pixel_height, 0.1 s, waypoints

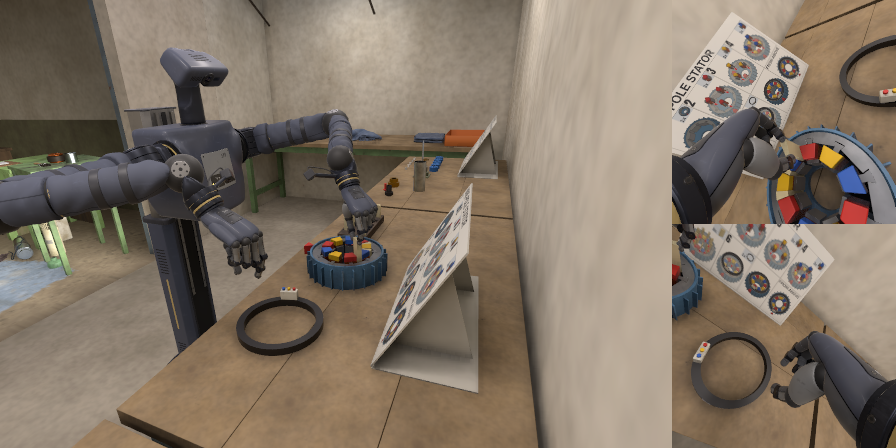R -189 338 635, 0 100 0, 93 0 -37, 18, tips 15 23 124, 15 70 126, 7 44 74, -10 41 66, -21 39 59. L 40 380 873, 1 100 0, -45 1 89, 8, tips 15 -31 124, 16 -64 125, 7 -45 62, -10 -43 56, -22 -41 51. Base. Camera 505, -1 36 93, 100 4 0

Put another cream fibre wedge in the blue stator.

R247269167501501500501t500501500i500499500m500500500r500500498l500500499 L355238122500500500492t501488497i502512496m500501501r500500500l500500500 B499500500
